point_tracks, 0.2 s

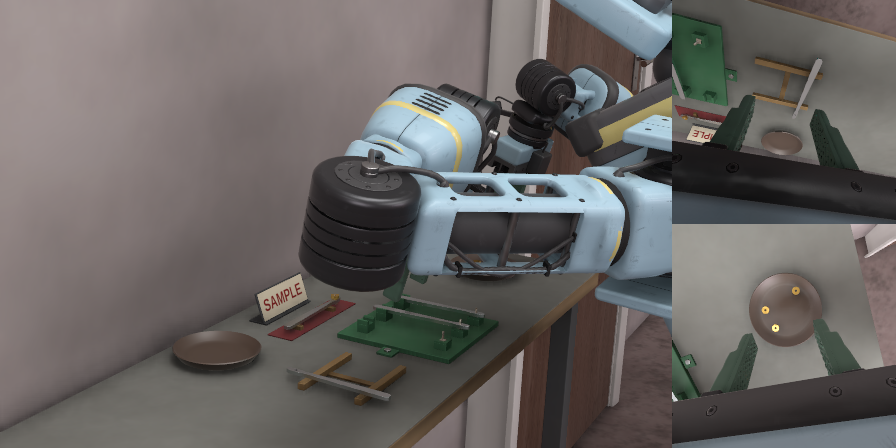R 265 -28 1797, -26 87 42, 60 -20 77, 60. L 85 67 1333, -25 86 44, -51 26 -82, 59. Base. Camera 570, 3 -96 -27
0: (525.1, 138.2, 1.746)
1: (487.6, 210.0, 1.766)
2: (511.9, 200.9, 1.827)
10: (435.8, 191.0, 1.281)
11: (390.9, 289.7, 1.301)
12: (421.3, 269.6, 1.365)
base: (0.000, 0.000, 0.000)

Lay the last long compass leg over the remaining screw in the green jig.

0: (525.2, 138.2, 1.745)
1: (487.7, 210.0, 1.765)
2: (512.0, 200.9, 1.827)
10: (433.7, 192.4, 1.282)
11: (391.2, 292.2, 1.301)
12: (418.5, 270.4, 1.367)
